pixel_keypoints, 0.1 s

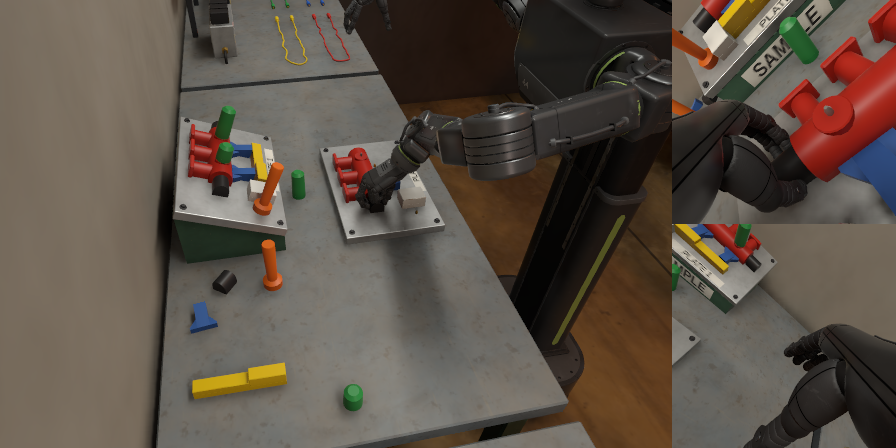R 81 -481 1209, 0 73 68, -99 11 -13, 81, tips 13 -10 103, 18 89 104, 3 90 105, -11 90 102, -24 88 86. L 89 -50 1099, 0 73 68, 98 -13 14, 27, tips 12 -20 104, 20 -59 105, 5 -59 104, -8 -35 47, -18 -34 43. Base. Camera 749, 0 -73 -68

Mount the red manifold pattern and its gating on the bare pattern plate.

R534136500551205500512209500t500500500 L542402503546466502529469503t500501500i500499500m500499500r500501500l501501501 B500500500
